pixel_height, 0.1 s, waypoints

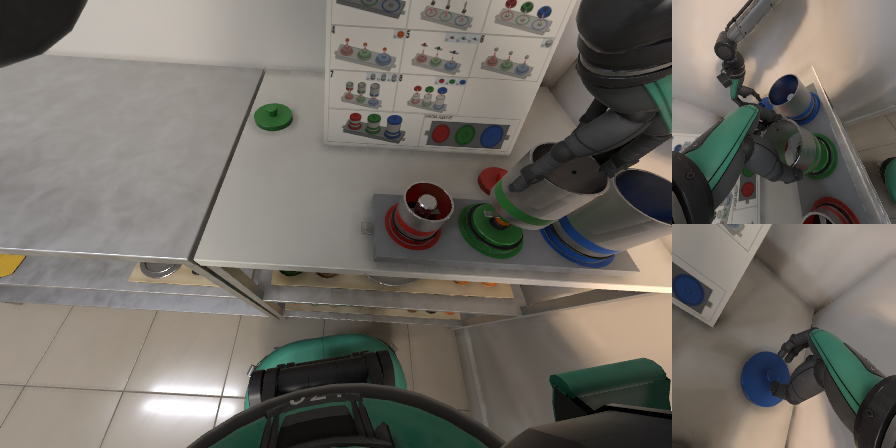R 537 291 353, -1 100 0, 5 0 100, 39, tips 15 20 124, 24 74 125, 6 74 125, -10 40 66, -21 39 60. L 273 198 182, 0 100 1, -99 1 -17, 77, tips 15 -2 125, 21 -96 127, 4 -93 125, -12 -93 122, -28 -94 108. Base. Camera 352, 3 87 50, 100 -3 0

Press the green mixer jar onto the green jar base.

R600145062500500500499t500500500i500500500m500500500r500500499l500500499 L540189132499500501486t503453494i499522502m501519498r500499500l500500500 B500500500
